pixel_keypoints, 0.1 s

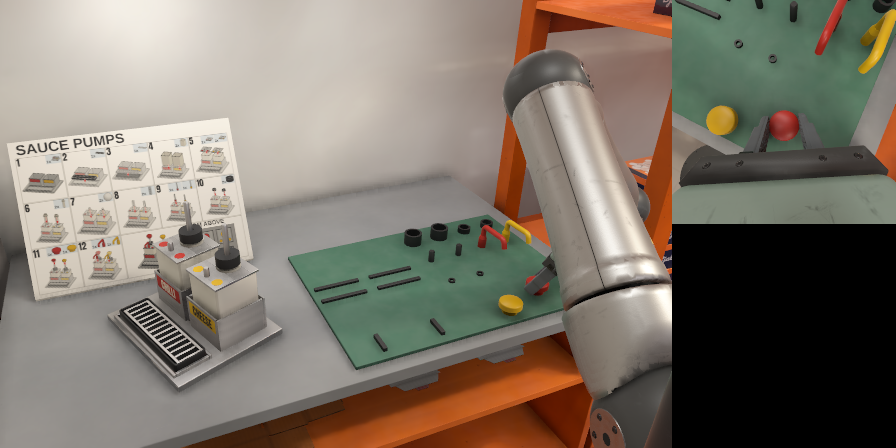R 380 109 1097, -39 61 69, 62 -38 69, 40. Camera 1458, -1 -88 -48

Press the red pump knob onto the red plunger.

R743516492696582496705565489
